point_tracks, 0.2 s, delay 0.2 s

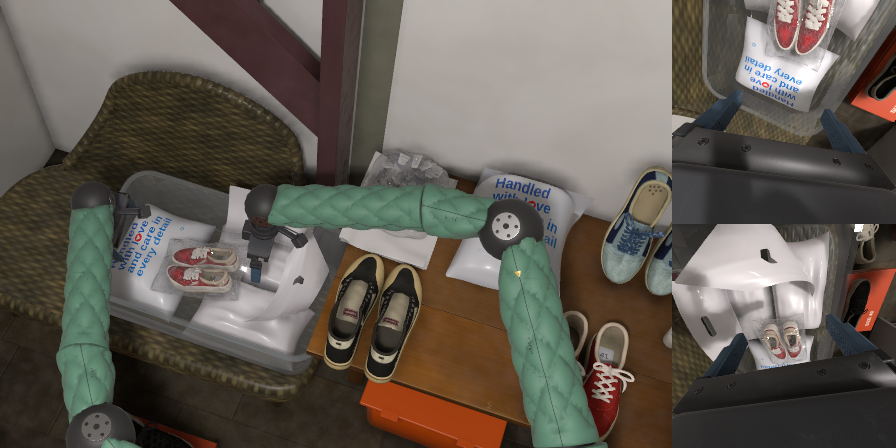R -166 70 1938, -11 52 85, -19 83 -53, 110. L -481 21 1968, 8 31 95, -19 94 -29, 110. Camera 2272, 4 -53 -85
0: (263.3, 226.8, 1.836)
1: (267.9, 230.1, 1.972)
2: (254.3, 279.0, 1.904)
10: (106.7, 215.2, 1.855)
11: (116.6, 259.0, 1.950)
12: (131.7, 205.5, 1.987)

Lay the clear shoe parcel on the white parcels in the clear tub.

done
